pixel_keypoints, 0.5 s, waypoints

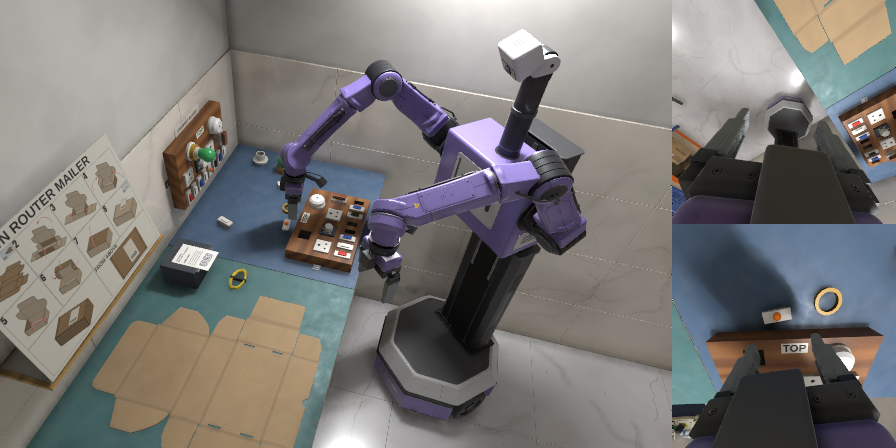R -136 -54 1584, -7 72 70, 8 -69 72, 74. L 95 138 1150, -8 72 69, -48 -63 60, 94. Base. Camera 1162, 7 -72 -69

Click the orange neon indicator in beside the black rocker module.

R449448517447503516451475516 L545533500526560500551610500 B500500500
